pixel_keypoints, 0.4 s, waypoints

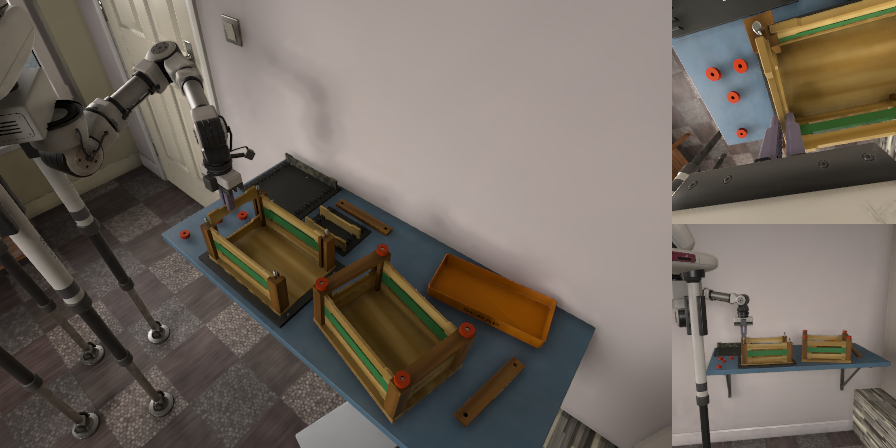R -294 -54 1074, 0 71 70, 75 46 -47, 7. Base. Camera 873, 1 -71 -70

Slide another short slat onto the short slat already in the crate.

R387438532394485527398490531 B500500500
